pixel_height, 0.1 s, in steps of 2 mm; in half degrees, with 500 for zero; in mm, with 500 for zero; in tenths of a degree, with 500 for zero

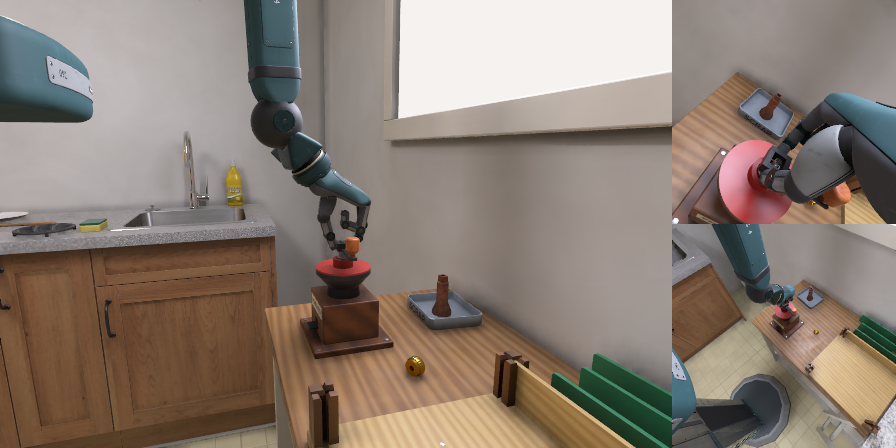R 13 163 667, -4 98 17, 98 0 21, 11, tips 16 29 124, 15 64 125, 7 45 63. Base. Camera 1189, 0 19 98, 100 1 0

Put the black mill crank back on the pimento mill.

R342244511495492498489t502529489i506470487m500500500 B500500500
